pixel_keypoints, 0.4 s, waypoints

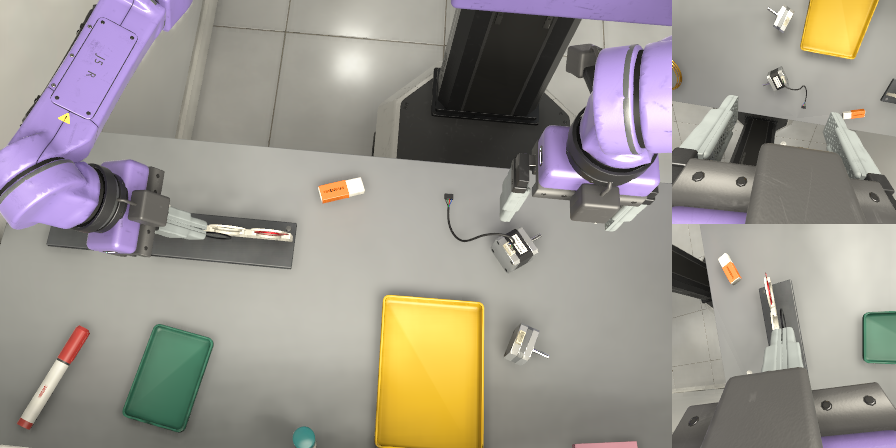R -170 5 843, 55 22 81, -11 98 -19, 0. L 223 -15 718, -1 37 93, -100 -9 3, 94. Camera 916, 1 -37 -93

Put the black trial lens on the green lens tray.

R287481501340570494334596480 L763394500
